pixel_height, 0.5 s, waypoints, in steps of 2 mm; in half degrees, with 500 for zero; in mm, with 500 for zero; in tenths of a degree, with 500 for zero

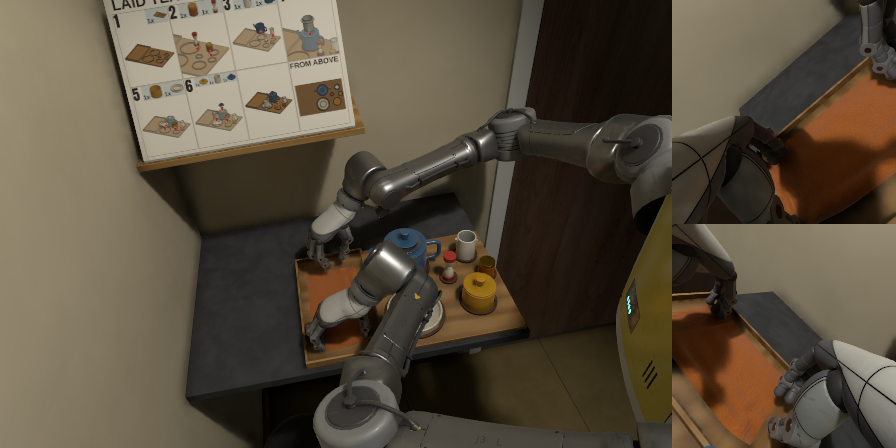R -92 810 773, 0 100 0, -92 0 -39, 24, tips 15 30 134, 25 71 135, 7 71 135, -11 71 131. L -75 836 577, 4 100 -1, 100 -4 6, 76, tips 11 -7 134, 25 -100 136, 6 -96 135, -12 -96 132. Base. Camera 1744, -7 67 74, 99 11 0

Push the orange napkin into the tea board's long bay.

R333258467500500500499t500500500i500500500m500501500r500500499 L343333453500500499499t500496500i499504500m500500500r500501500
